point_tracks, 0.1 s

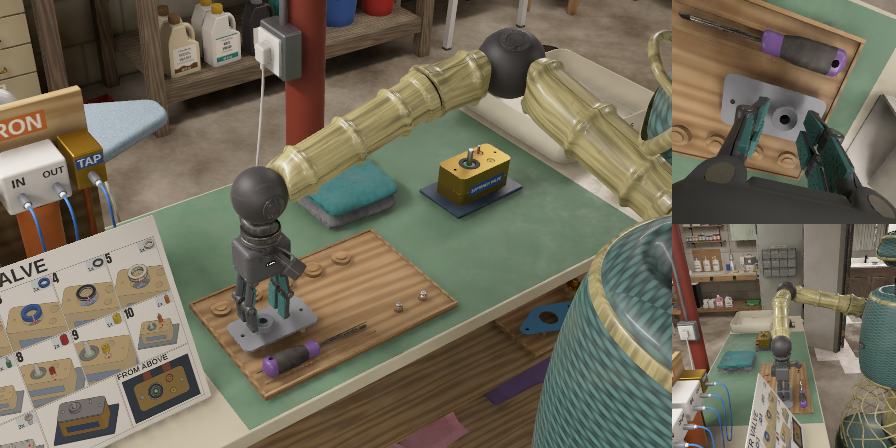R -120 141 1435, -3 80 60, -82 33 -47, 47. Base. Camera 1043, 3 -80 -60
0: (260.5, 251.7, 1.363)
1: (279.6, 300.7, 1.451)
2: (244.8, 315.7, 1.420)
base: (0.000, 0.000, 0.000)

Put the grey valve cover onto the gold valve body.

0: (260.7, 257.1, 1.371)
1: (279.7, 305.4, 1.459)
2: (245.1, 320.4, 1.428)
